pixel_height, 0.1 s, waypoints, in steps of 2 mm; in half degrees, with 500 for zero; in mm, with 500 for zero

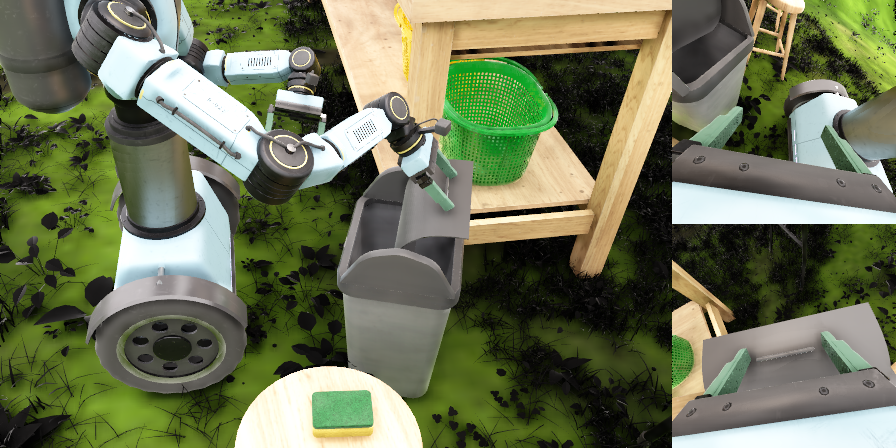R 237 803 1052, 65 75 -13, -20 0 -98, 99. L -94 859 1298, -12 55 -83, -98 -19 2, 110. Camera 1360, 1 65 76, 100 -1 0

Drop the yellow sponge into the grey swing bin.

R444177291500500500511 L292142250
